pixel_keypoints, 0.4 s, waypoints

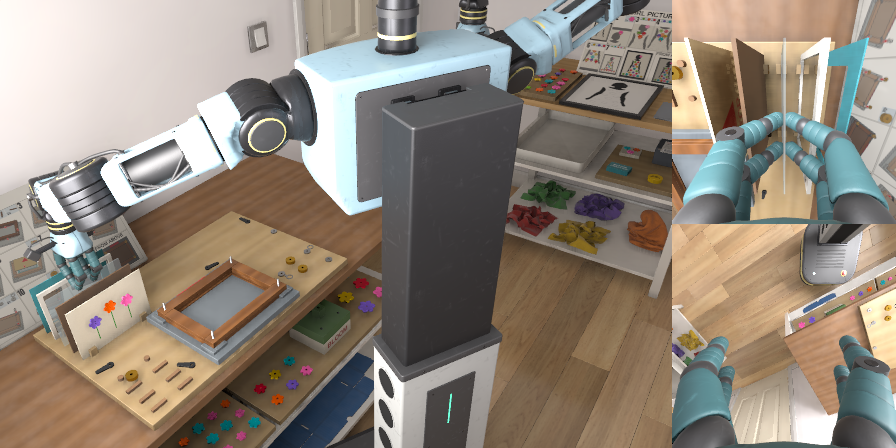R 313 -343 1369, 4 84 55, -90 27 -34, 112, tips 19 -66 131, 19 66 131, -19 66 131, -19 -66 131. L -543 118 1242, 4 83 55, -80 -31 52, 0, tips 19 7 130, 19 -7 131, -19 -6 131, -19 7 131. Base. Camera 904, -4 -83 -55

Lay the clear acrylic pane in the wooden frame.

R634207500t500500500i500500500m500500500r500500500 L231508497t500481489i500529481m500527481r500471481 B500500500
